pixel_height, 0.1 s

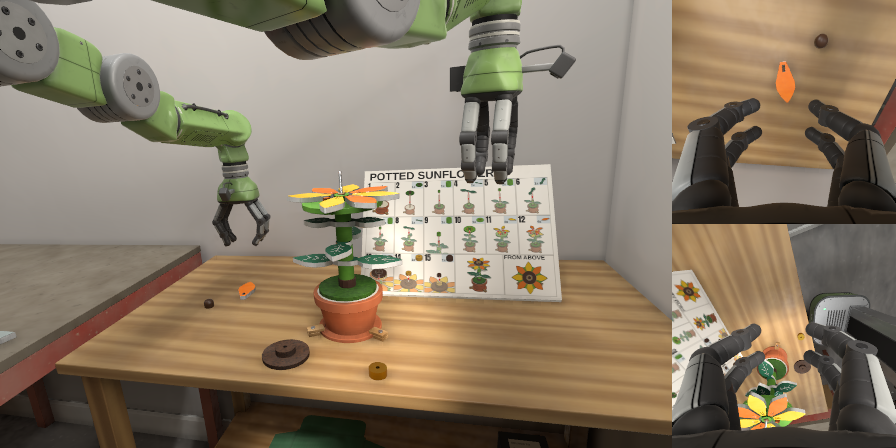R 203 82 543, 0 100 0, -48 0 -88, 49, tips 18 -33 147, 18 32 147, -18 32 146, -18 -32 147. L -242 268 928, -1 100 -1, -99 0 15, 53, tips 18 35 147, 18 -35 146, -18 -35 146, -18 35 147. Base. Camera 402, -2 26 97, 100 7 0

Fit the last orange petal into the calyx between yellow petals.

R489168319t500500500i500501500m500500500r500500500 L243243117501485500501t500501500i500499500m500500500r500500500 B500500500
